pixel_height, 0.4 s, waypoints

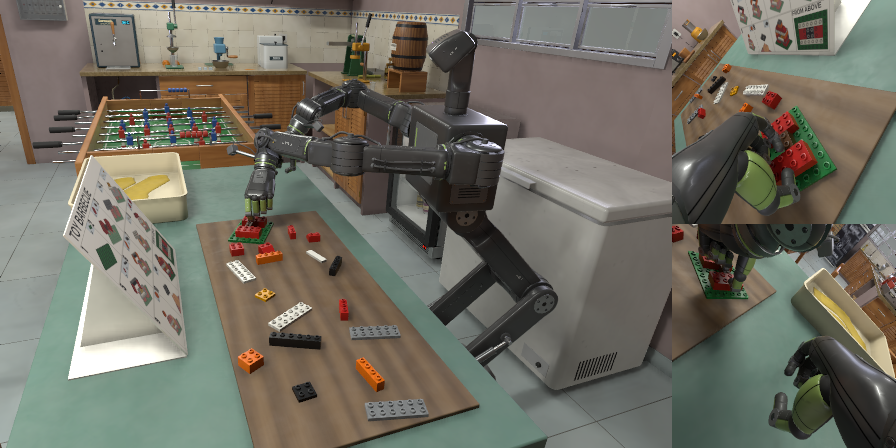R -159 495 1444, 0 100 0, -86 0 -51, 13, tips 17 27 107, 17 67 108, 6 43 74, -10 40 67, -22 39 60. L -205 544 1201, 0 100 0, 12 0 99, 13, tips 18 -27 107, 18 -66 107, 6 -45 63, -10 -43 56, -22 -42 51. Base. Camera 581, 2 42 91, 100 -4 0

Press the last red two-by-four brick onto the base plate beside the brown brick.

R280174087500500500499t500500500i499500500m500500500r500500500l501500500 L256215035501500500501t499500499i499499500m500501511r500502508l500503504 B500500500
